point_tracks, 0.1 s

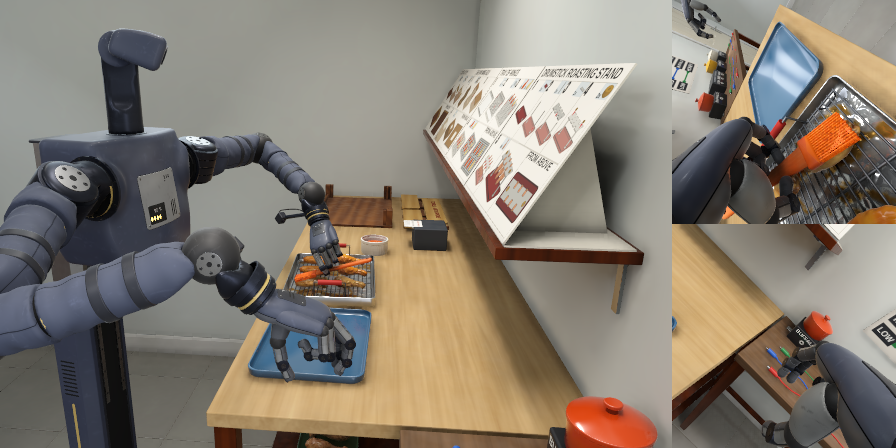R -32 203 755, 13 95 29, 98 -17 10, 54, tips 15 12 124, 23 81 125, 6 82 126, -10 40 66, -22 39 60. L -15 130 1404, 37 90 23, 6 -27 96, 7, tips 18 -31 106, 18 -62 107, 6 -45 63, -10 -43 56, -22 -42 51. Base. Camera 1471, 1 -96 -28
0: (299.6, 289.0, 0.720)
1: (286.4, 371.3, 0.751)
2: (337.9, 361.2, 0.759)
3: (0.015, 0.012, 0.124)
4: (0.023, 0.081, 0.125)
5: (0.006, 0.082, 0.126)
6: (-0.010, 0.040, 0.066)
7: (-0.022, 0.039, 0.060)
10: (312.0, 231.4, 1.376)
11: (329.6, 270.3, 1.417)
12: (328.8, 274.1, 1.391)
13: (0.018, -0.031, 0.106)
14: (0.018, -0.062, 0.107)
15: (0.006, -0.045, 0.063)
16: (-0.010, -0.043, 0.056)
17: (-0.022, -0.042, 0.051)
base: (0.000, 0.000, 0.000)

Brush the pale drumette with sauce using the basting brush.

0: (299.6, 289.1, 0.720)
1: (286.3, 371.4, 0.751)
2: (337.8, 361.3, 0.759)
3: (0.015, 0.012, 0.125)
6: (-0.010, 0.041, 0.066)
7: (-0.021, 0.039, 0.060)
10: (309.0, 231.9, 1.377)
11: (326.9, 271.1, 1.414)
12: (326.3, 273.9, 1.395)
13: (0.018, -0.036, 0.104)
14: (0.019, -0.057, 0.105)
